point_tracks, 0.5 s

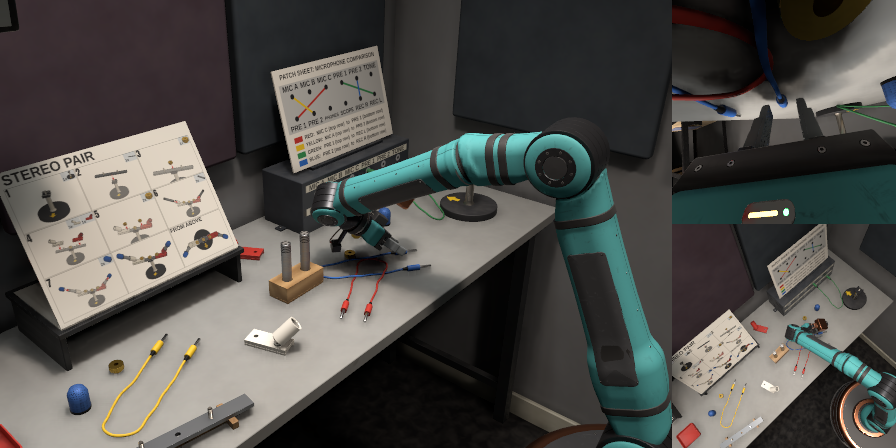R 150 55 1604, 72 45 53, -36 -41 84, 35. Base. Camera 790, 0 -90 -45
0: (361.8, 223.6, 1.540)
1: (400.7, 250.4, 1.581)
2: (391.0, 240.6, 1.627)
base: (0.000, 0.000, 0.000)

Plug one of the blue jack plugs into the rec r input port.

0: (363.1, 227.0, 1.546)
1: (401.8, 253.7, 1.587)
2: (392.1, 243.8, 1.633)
